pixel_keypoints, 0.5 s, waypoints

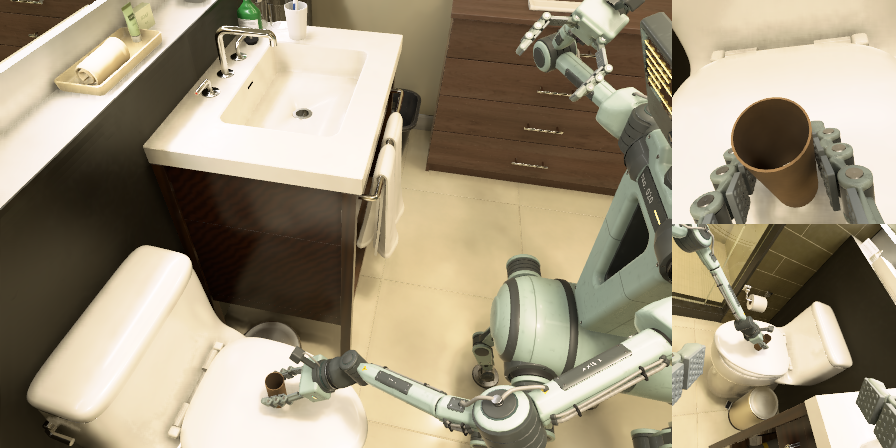R 379 -268 816, -68 73 -4, -73 -68 7, 116. L -147 384 1051, -78 37 51, 11 -72 68, 41. Camera 1598, 0 -68 -73

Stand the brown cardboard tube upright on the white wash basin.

R752206500 L475630396437631408429663410
